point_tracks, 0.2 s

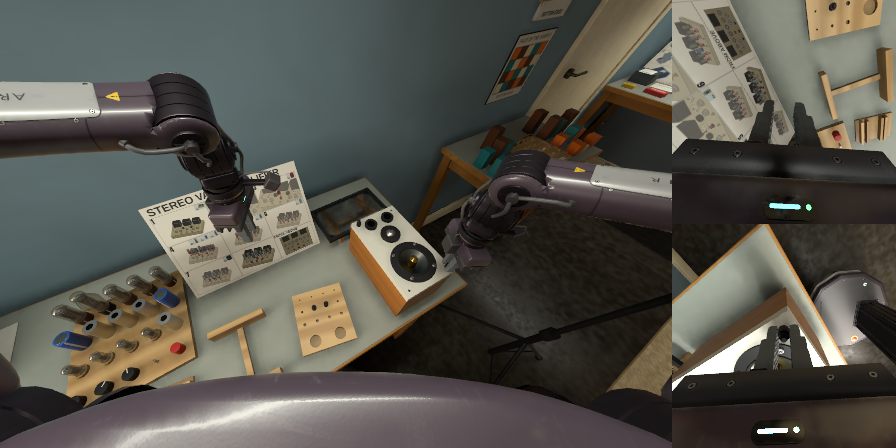R 289 103 574, 0 62 78, 1 78 -62, 13. L -201 17 515, 0 62 79, 0 79 -62, 23. Base. Head 0 52. Camera 1509, 0 -61 -79
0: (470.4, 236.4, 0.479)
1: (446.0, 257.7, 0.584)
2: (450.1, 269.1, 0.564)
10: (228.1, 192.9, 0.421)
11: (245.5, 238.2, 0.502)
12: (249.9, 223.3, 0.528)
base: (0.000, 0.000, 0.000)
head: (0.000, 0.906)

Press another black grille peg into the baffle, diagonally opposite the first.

0: (468.6, 238.8, 0.485)
1: (445.4, 261.3, 0.586)
2: (447.9, 268.3, 0.573)
10: (228.1, 193.1, 0.420)
11: (245.5, 238.4, 0.502)
12: (249.9, 223.4, 0.528)
head: (-0.003, 0.905)
